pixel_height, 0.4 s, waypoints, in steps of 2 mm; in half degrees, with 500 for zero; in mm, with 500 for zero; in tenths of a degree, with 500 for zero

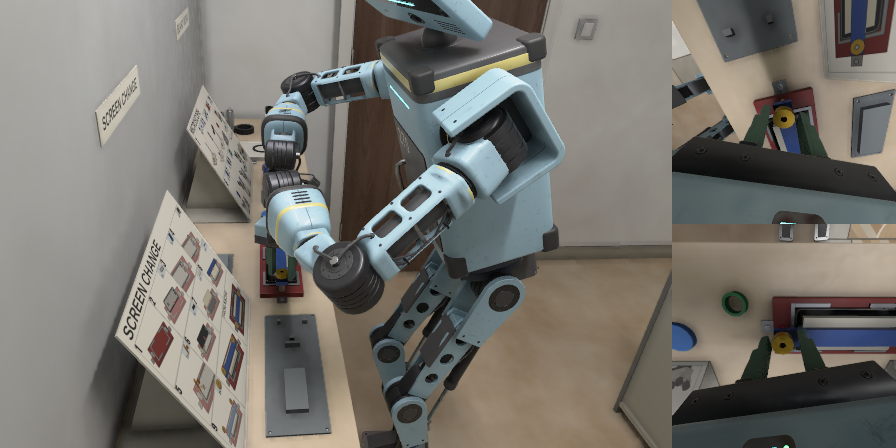R -106 689 1219, 0 100 0, 35 0 -94, 37. L -84 685 1026, 0 100 0, -94 0 35, 37. Base. Camera 1518, 3 48 88, 100 -6 0

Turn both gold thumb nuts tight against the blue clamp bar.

R279230414500492500500 L281271416500492500500 B500500500
